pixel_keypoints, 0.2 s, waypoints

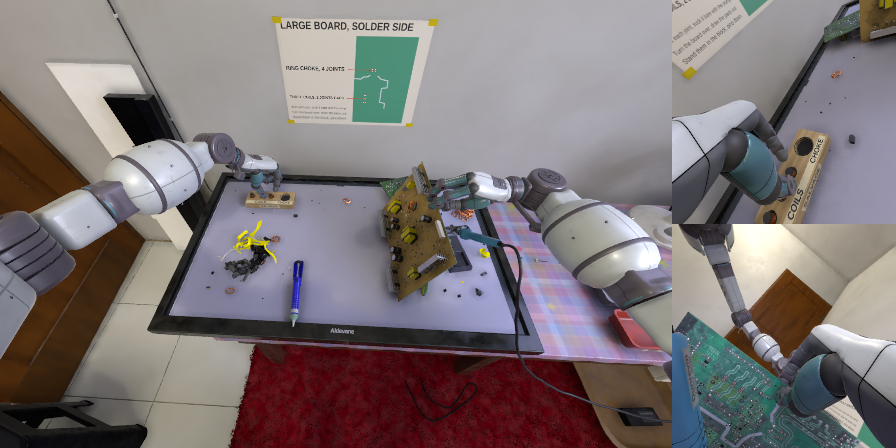R 260 -50 689, -80 31 51, -60 -45 -67, 0, tips 21 51 152, 29 69 154, 6 69 153. L -232 -117 931, 0 63 78, -68 57 -46, 12, tips 21 -35 154, 23 -81 155, 9 -54 92. Base. Head 0 52. Camera 1315, 0 -62 -78

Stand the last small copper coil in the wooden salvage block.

R649443498600472498598467498t503522491i500481491m500489493 L425401485427448484437439490t500500500i500501500m500501500
